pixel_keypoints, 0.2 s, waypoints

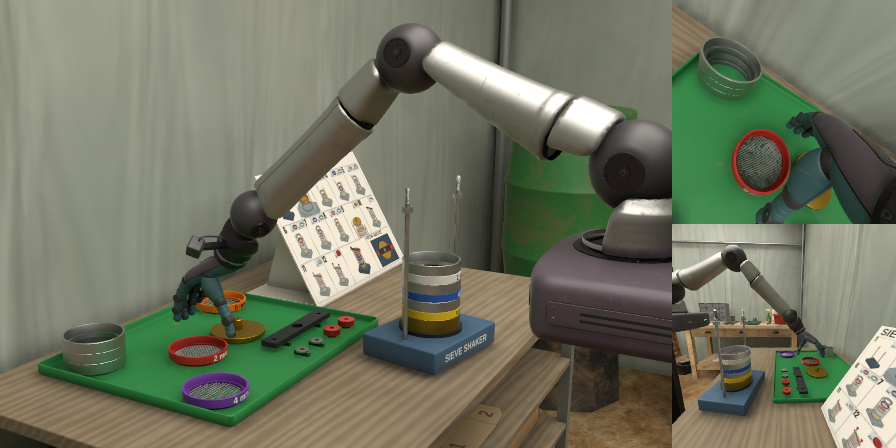R -227 172 1410, 0 97 23, -77 -14 62, 96, tips 15 -18 120, 21 111 121, 3 112 122, -13 113 118, -28 109 99. Base. Camera 551, 0 -97 -23

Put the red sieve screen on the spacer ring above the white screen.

R357559499382671499338648499t500500499i500499500m500499500r500500499l500501499 B500500500
